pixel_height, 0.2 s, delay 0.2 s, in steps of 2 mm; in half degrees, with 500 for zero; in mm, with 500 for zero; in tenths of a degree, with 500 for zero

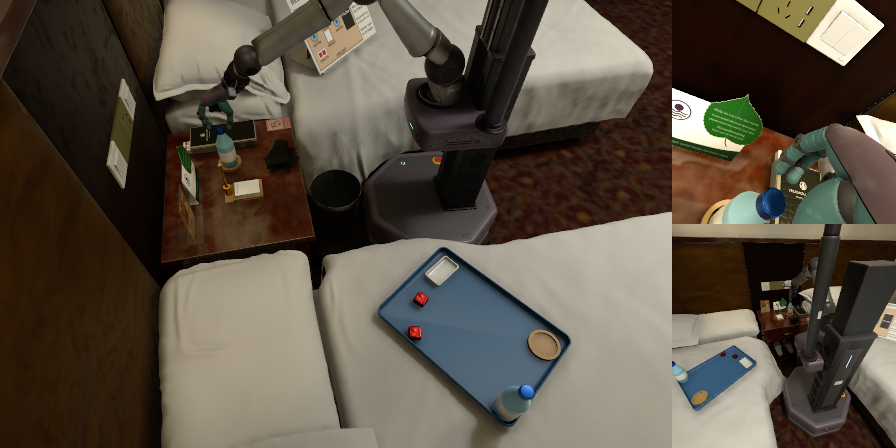R -362 819 981, -5 100 -6, -100 -4 9, 45, tips 15 16 124, 24 77 126, 6 77 125, -10 39 64, -22 39 58. Base. Camera 1546, -1 80 59, 100 1 0

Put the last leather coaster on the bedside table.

R239135368499476504542t500479500i500521500m500522500r500501502l500500501
